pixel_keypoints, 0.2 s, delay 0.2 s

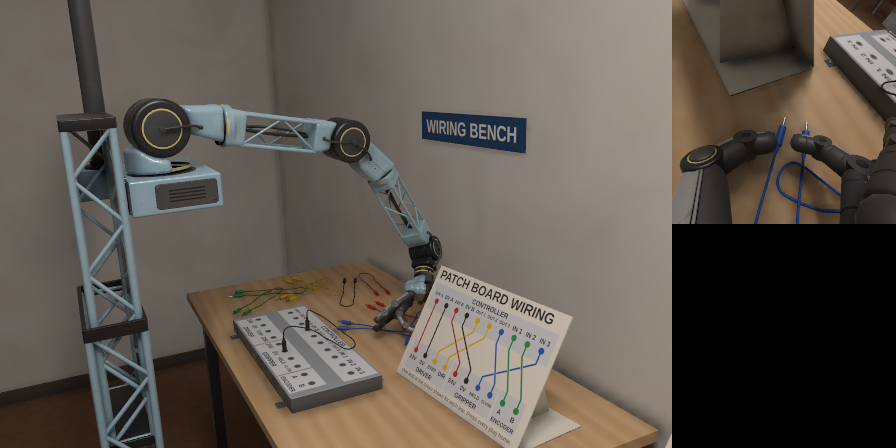R 242 312 1737, -13 83 -54, -99 -12 6, 15, tips 0 -20 158, 30 125 156, 0 18 160, -30 125 157. Base. Camera 765, -5 -97 -24

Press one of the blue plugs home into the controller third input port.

R585609497591666497576664497t500500500i500500500m500500500r500500500 B500500500
